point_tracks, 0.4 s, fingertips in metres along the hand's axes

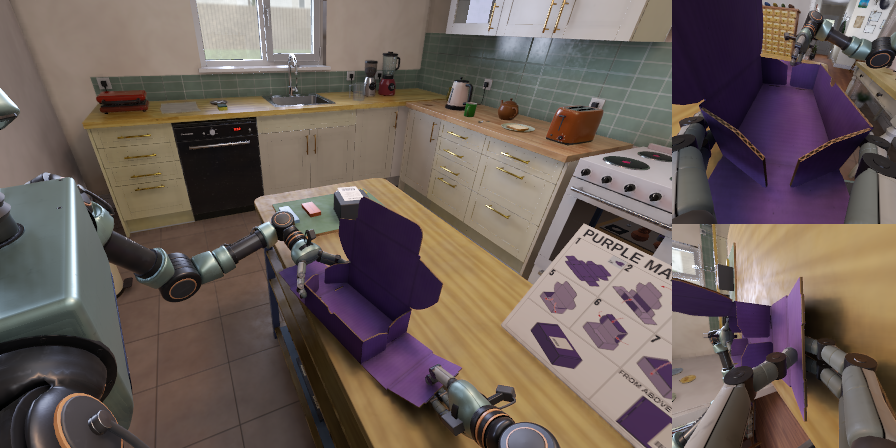R 181 296 620, -28 -1 96, 30 95 9, 0, tips 0 6 141, 12 24 146, -12 24 145. L -17 154 855, 60 63 -49, -76 27 -59, 126, tips 0 85 139, 12 -83 142, -12 -81 142. Base. Camera 1473, 3 -85 -52
0: (472.1, 412.3, 0.505)
1: (427.5, 372.1, 0.619)
2: (430.4, 381.6, 0.621)
3 thumb: (0.000, 0.006, 0.141)
4 index: (0.012, 0.024, 0.146)
5 middle: (-0.012, 0.024, 0.145)
10: (303.7, 250.7, 0.914)
11: (306.3, 291.8, 0.812)
12: (349.0, 271.2, 0.898)
13 thumb: (0.000, 0.085, 0.139)
14 index: (0.012, -0.083, 0.142)
15 middle: (-0.012, -0.081, 0.142)
base: (0.000, 0.000, 0.000)

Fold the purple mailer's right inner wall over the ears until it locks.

0: (462.3, 393.5, 0.500)
1: (424.2, 366.0, 0.617)
2: (428.5, 375.9, 0.616)
3 thumb: (0.000, 0.008, 0.141)
4 index: (0.012, 0.017, 0.144)
5 middle: (-0.012, 0.021, 0.145)
10: (303.7, 250.7, 0.914)
11: (306.3, 291.9, 0.812)
12: (349.0, 271.3, 0.898)
13 thumb: (0.000, 0.082, 0.142)
14 index: (0.012, -0.080, 0.144)
15 middle: (-0.012, -0.079, 0.143)
